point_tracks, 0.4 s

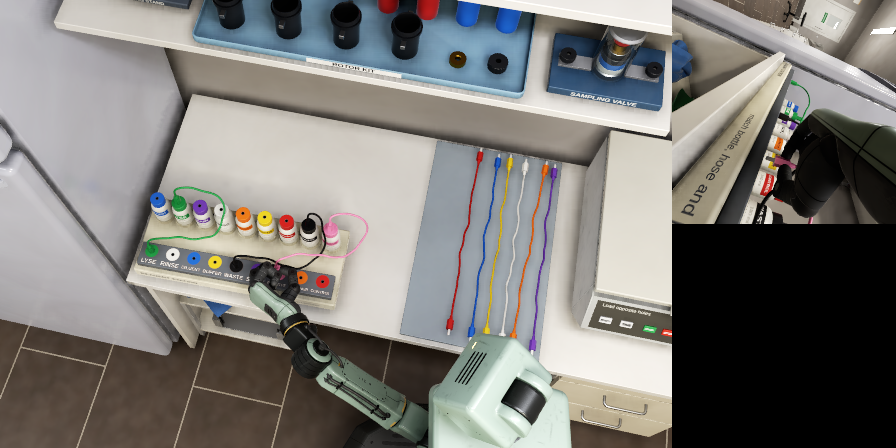R -138 93 1806, 16 -79 59, -98 -22 -2, 0, tips 21 41 128, 25 66 129, 8 54 76, -14 52 67. Base. Camera 2530, -2 -41 -91
0: (265.4, 306.0, 1.735)
1: (280.6, 263.5, 1.807)
2: (272.3, 261.7, 1.806)
3: (0.021, 0.041, 0.128)
4: (0.025, 0.066, 0.129)
5: (0.008, 0.054, 0.076)
6: (-0.014, 0.052, 0.067)
base: (0.000, 0.000, 0.000)

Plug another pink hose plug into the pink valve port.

0: (265.6, 306.7, 1.740)
1: (280.9, 264.4, 1.812)
2: (272.4, 262.5, 1.812)
3: (0.026, 0.067, 0.113)
4: (0.030, 0.042, 0.113)
5: (0.008, 0.054, 0.075)
6: (-0.014, 0.051, 0.068)
